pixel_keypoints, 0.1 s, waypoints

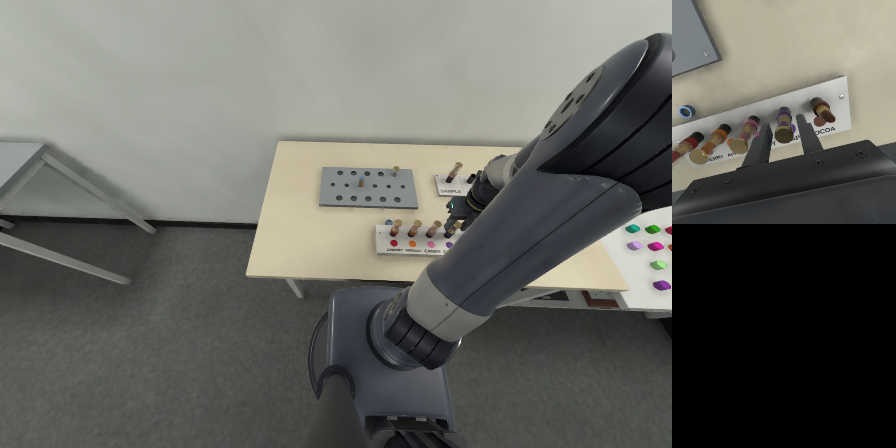R 358 7 670, 0 50 87, 100 3 -2, 37. Base. Camera 664, 0 -50 -87

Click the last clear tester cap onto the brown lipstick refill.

R644459462611495469631496469 B500500500
